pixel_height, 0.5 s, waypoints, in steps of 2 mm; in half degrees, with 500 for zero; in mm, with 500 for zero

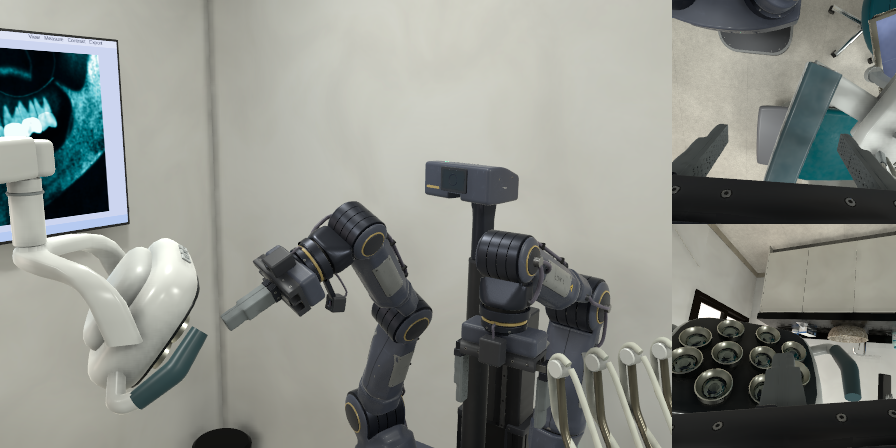R -143 282 788, -78 48 -40, 54 20 -82, 0. L 239 422 811, 0 100 0, 77 0 -63, 110. Camera 1666, 0 19 98, 100 0 0

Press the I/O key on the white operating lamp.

R229266729500500500500 L501355659500500500500
